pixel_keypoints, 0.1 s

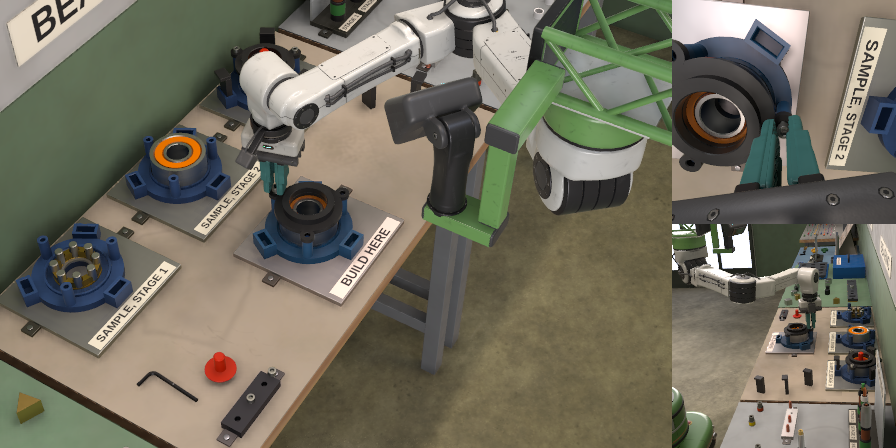R -103 -69 1811, 0 68 73, -97 -19 17, 12. Base. Camera 1364, 0 -68 -73

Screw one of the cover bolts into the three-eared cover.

R436361500450447497428430504
